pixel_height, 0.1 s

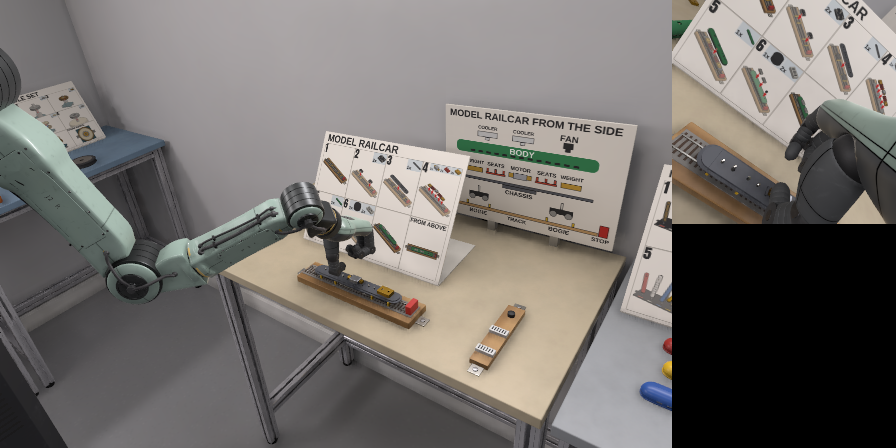R -42 651 921, 4 100 3, 63 -4 78, 19, tips 22 30 128, 23 83 131, 8 52 89, -13 48 79. Base. Camera 723, -6 51 86, 99 12 0

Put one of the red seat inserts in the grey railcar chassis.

R333255075501491501501t500500500i500500500m500500501r500500499 B500500500
